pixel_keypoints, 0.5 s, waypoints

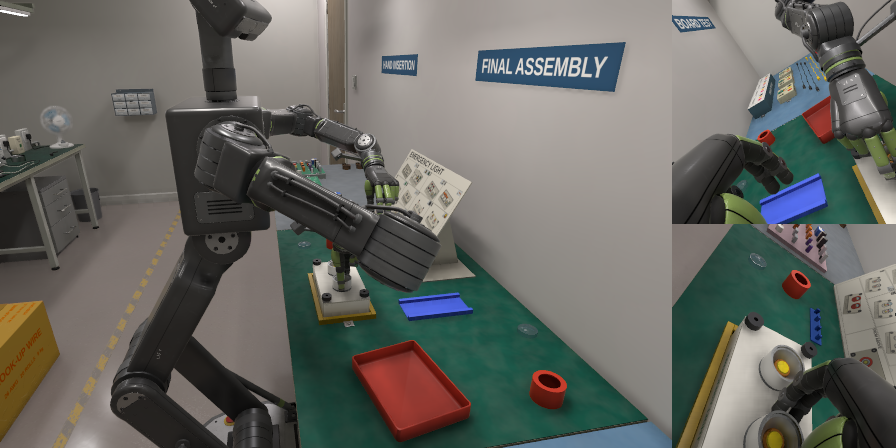R 16 134 997, 1 93 36, 10 -36 93, 39, tips 15 18 124, 24 73 126, 6 72 125, -10 43 56, -22 42 51. L 109 -26 1092, 0 100 1, -30 -1 95, 57, tips 15 -11 125, 24 -83 125, 6 -83 125, -10 -40 66, -21 -39 60. Base. Camera 564, -1 -93 -37

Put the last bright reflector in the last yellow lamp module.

R505512500504589496506570503t500495500i500504500m500505500r500499500l501499500 L523420532519483535526486544t500499500i500501500m500501500r499500500l500500500 B500500500
